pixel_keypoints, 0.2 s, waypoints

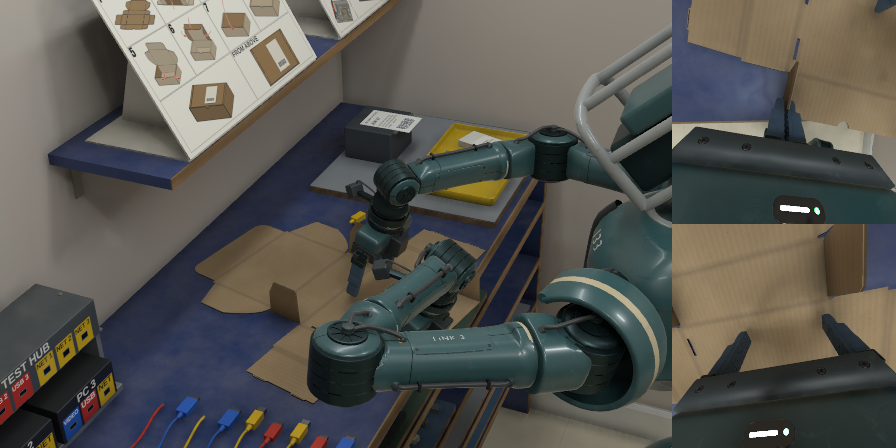R 62 88 1786, -18 75 63, 58 -44 69, 100. L 101 195 1579, -30 65 70, 60 -44 67, 2. Base. Camera 1851, -4 -85 -52

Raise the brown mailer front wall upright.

R548501501514601501552553501 L592614501570676502560689500 B500500500
